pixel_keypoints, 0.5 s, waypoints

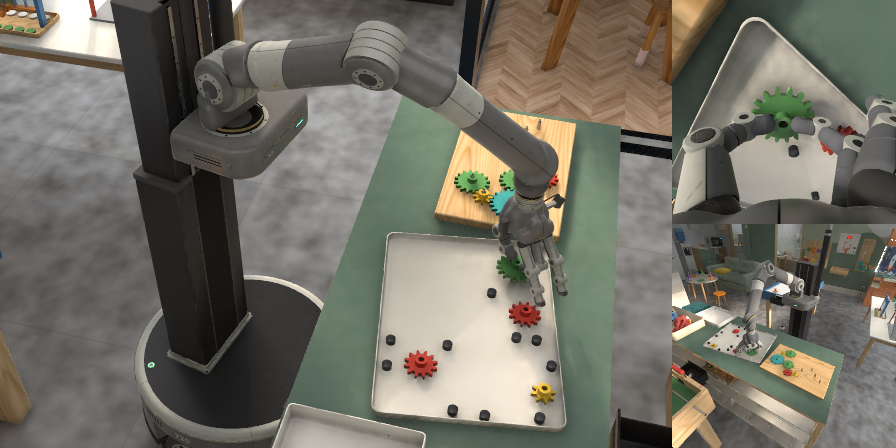R 397 89 1853, 2 76 65, 48 56 -67, 18, tips 0 -23 157, 30 110 168, 0 19 159, -30 111 168. Base. Camera 1350, 0 -74 -67

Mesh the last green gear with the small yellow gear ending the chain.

R692429504681490501689498507t500503498i500485508m500493497r500488507 B500500500
